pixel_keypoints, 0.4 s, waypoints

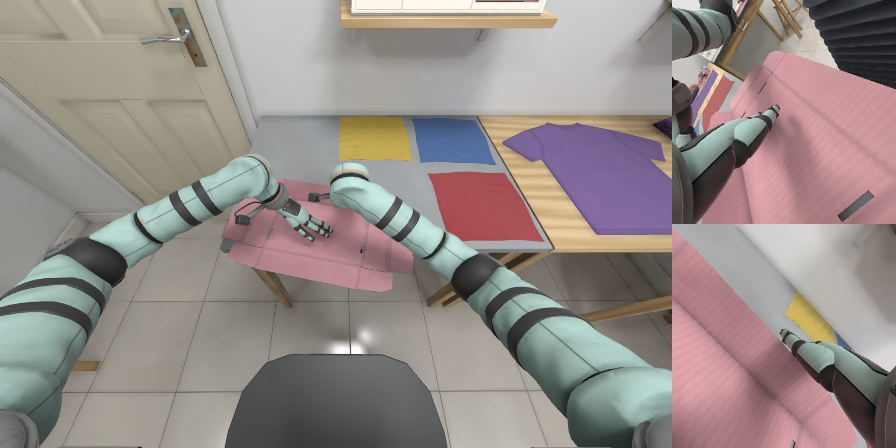R 34 -59 630, 0 54 84, 21 -82 53, 0, tips 54 80 67, 20 68 88, 4 71 94. L -104 11 600, -15 42 90, -97 -23 -5, 25, tips 47 -87 62, 23 -120 81, 4 -128 86. Base. Head 0 45. Camera 1280, 0 -54 -84

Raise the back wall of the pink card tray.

R513421500t500500500i500500500m500500500 L461477519454506516468511515t500500501i500500500m500500500 B500500500
